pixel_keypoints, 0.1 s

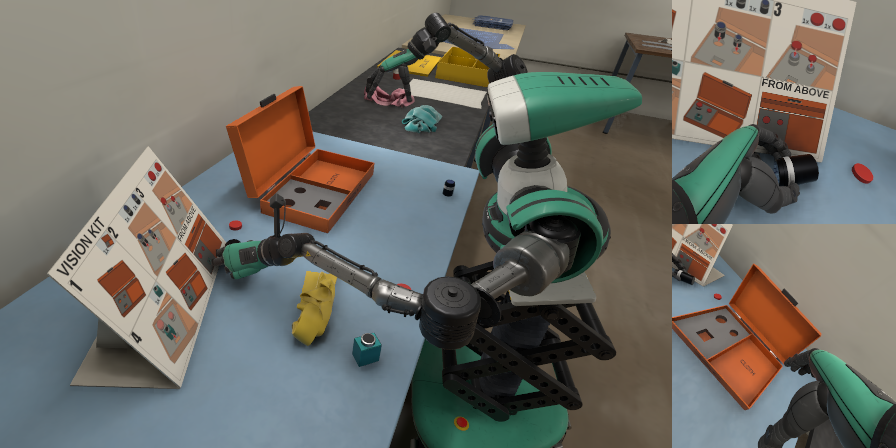R 157 -376 1296, -6 82 57, -99 -13 9, 96, tips 15 -12 123, 21 106 124, 4 106 125, -13 107 122, -28 104 102. L -240 76 1052, -31 16 94, 93 -16 33, 37, tips 15 -20 124, 24 -71 125, 7 -73 125, -10 -41 66, -21 -39 59. Base. Camera 1555, 6 -82 -57

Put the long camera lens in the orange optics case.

R558245500 L405538500407544497391548502t503465489i498515495m499517494r500500496l501500497
